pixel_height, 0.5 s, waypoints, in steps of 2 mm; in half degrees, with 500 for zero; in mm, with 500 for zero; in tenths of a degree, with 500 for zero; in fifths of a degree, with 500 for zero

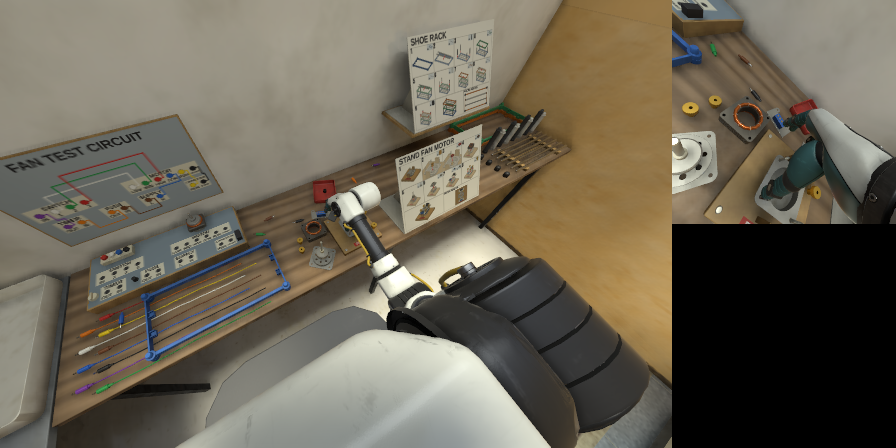R 3 667 492, 0 100 -1, -63 1 78, 96, tips 15 -10 123, 23 104 125, 6 104 126, -10 40 66, -21 39 60. Base. Head -29 55. Camera 1553, 0 82 57, 100 0 0

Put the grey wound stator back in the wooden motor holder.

R312224429500522500500t500500500i500500500m500500500r500500500l501500500 B500500500
